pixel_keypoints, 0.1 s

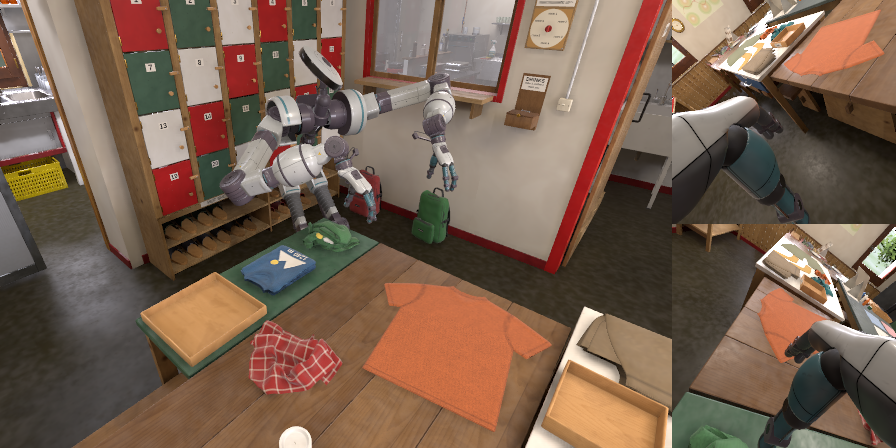R 90 -54 1449, -2 86 51, 65 40 -65, 119, tips 21 -14 152, 30 130 154, 6 130 155. L 464 -192 1695, -2 86 51, -41 -47 78, 119, tips 21 14 152, 30 -130 154, 6 -130 154. Base. Camera 902, 2 -86 -51

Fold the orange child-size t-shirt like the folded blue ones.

R524435500510468500535488500t500500500i500500500m500500500 L605397500592426500611444500 B505508495
